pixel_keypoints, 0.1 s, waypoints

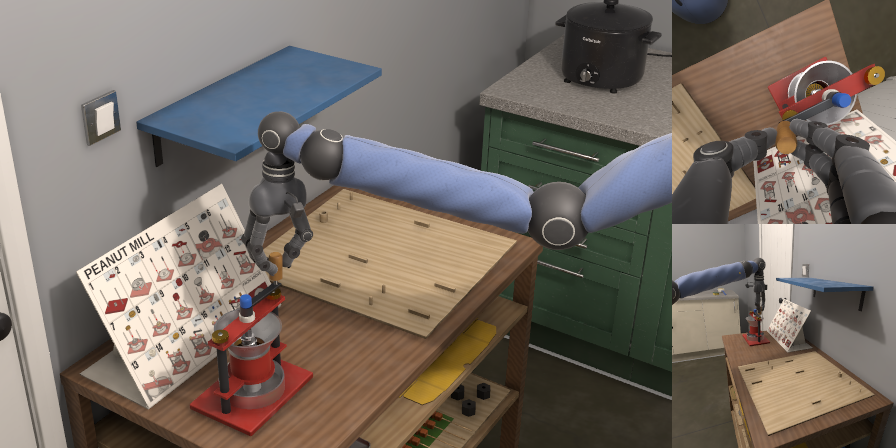R -113 69 1998, -4 88 47, -89 18 -42, 13, tips 0 -19 176, 15 17 178, -15 17 178. Base. Camera 2129, -1 -86 -51

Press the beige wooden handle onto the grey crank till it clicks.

R442474501445554500436557503t500513495i500491497m500488496 B500500500
